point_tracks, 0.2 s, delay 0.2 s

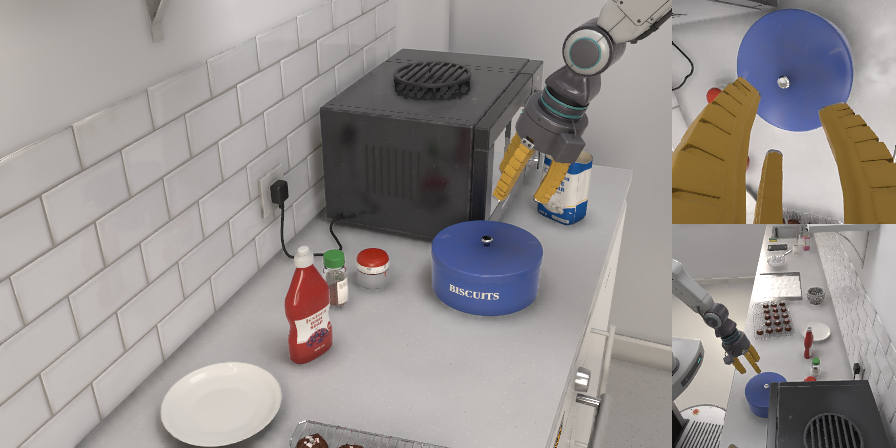R 270 -54 1105, -26 72 65, 92 39 -6, 57. Camera 689, -5 -88 -48
0: (550.2, 123.2, 1.027)
1: (490.8, 177.5, 1.107)
2: (538.5, 197.1, 1.102)

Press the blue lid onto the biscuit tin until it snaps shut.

0: (550.3, 123.7, 1.028)
1: (491.3, 178.2, 1.108)
2: (538.4, 197.4, 1.104)
